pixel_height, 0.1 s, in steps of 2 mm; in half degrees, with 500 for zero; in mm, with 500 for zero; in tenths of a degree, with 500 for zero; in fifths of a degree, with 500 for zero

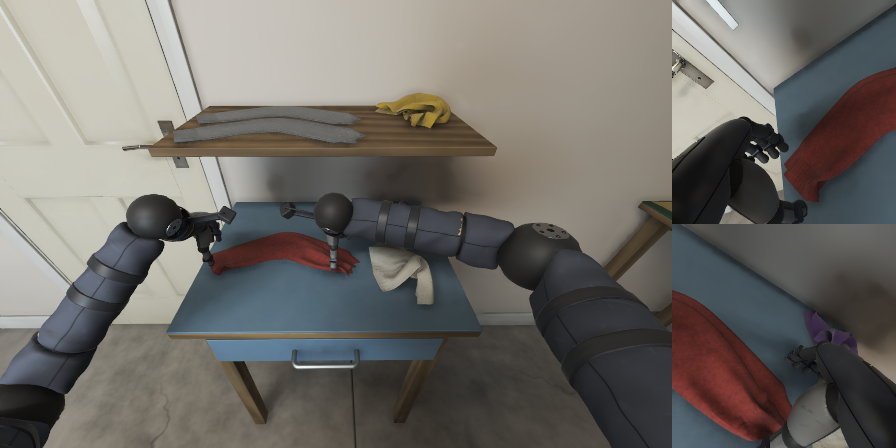R 9 466 489, 0 100 2, 26 -2 97, 96, tips 15 -12 123, 22 106 124, 4 106 125, -13 107 122, -27 102 103. L -295 431 454, -2 100 9, 18 9 -98, 60, tips 15 -9 124, 21 -85 126, 4 -84 125, -12 -85 121, -28 -87 109. Base. Head 0 38. Camera 1308, 0 62 79, 100 0 0

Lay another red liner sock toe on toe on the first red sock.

R339249420500500500499t500501500i500499501m500500500r500500500l499502498 L212248438500500500499t500501500i500500500m500500500r500500500l500501501 E500500
